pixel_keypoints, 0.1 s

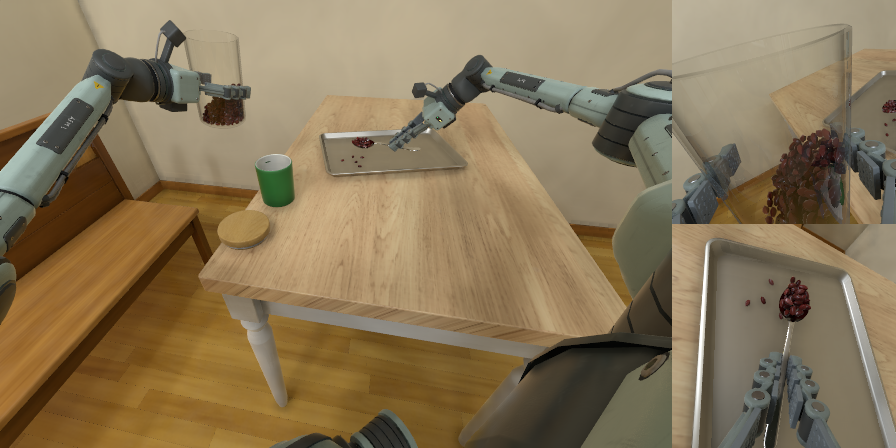R 166 -224 777, -58 39 71, 17 -81 57, 8. L -241 -303 620, 39 -37 84, 89 38 -24, 96. Camera 386, 0 -77 -64

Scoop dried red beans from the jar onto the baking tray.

R595334498559380502559373496 L343287498409301500371282496
